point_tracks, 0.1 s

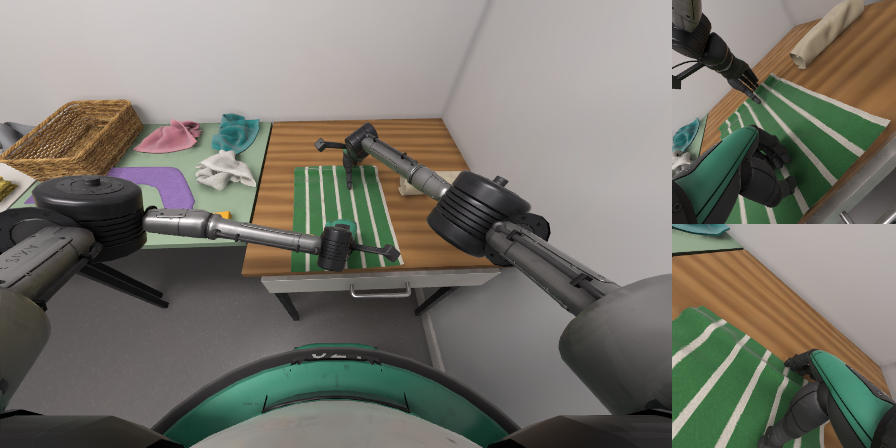R 43 -170 764, 0 61 79, -3 -79 61, 96, tips 15 -12 123, 21 106 124, 4 107 125, -13 107 122, -27 101 104. L 29 67 602, 1 56 83, -15 82 -55, 18, tips 15 -31 124, 21 -64 125, 4 -65 125, -12 -65 122, -28 -67 109. Base. Head 0 52. Camera 1348, 0 -57 -82
0: (349.4, 141.5, 0.669)
1: (348.7, 184.8, 0.729)
2: (346.6, 162.4, 0.799)
3: (0.015, -0.012, 0.123)
4: (0.021, 0.106, 0.124)
5: (0.004, 0.107, 0.125)
6: (-0.013, 0.107, 0.122)
7: (-0.027, 0.101, 0.104)
10: (347.5, 222.9, 0.503)
11: (344.9, 254.4, 0.592)
12: (346.6, 241.8, 0.613)
13: (0.015, -0.031, 0.124)
14: (0.021, -0.064, 0.125)
15: (0.004, -0.065, 0.125)
16: (-0.012, -0.065, 0.122)
17: (-0.028, -0.067, 0.109)
base: (0.000, 0.000, 0.000)
head: (-0.001, 0.899)

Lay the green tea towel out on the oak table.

0: (349.6, 142.0, 0.670)
1: (348.8, 185.2, 0.729)
2: (346.7, 163.0, 0.801)
3: (0.016, -0.012, 0.123)
4: (0.021, 0.105, 0.125)
7: (-0.028, 0.104, 0.102)
10: (347.1, 226.0, 0.501)
11: (344.5, 257.5, 0.589)
12: (346.3, 244.1, 0.612)
13: (0.015, -0.030, 0.124)
14: (0.021, -0.065, 0.126)
15: (0.004, -0.064, 0.125)
17: (-0.028, -0.066, 0.109)
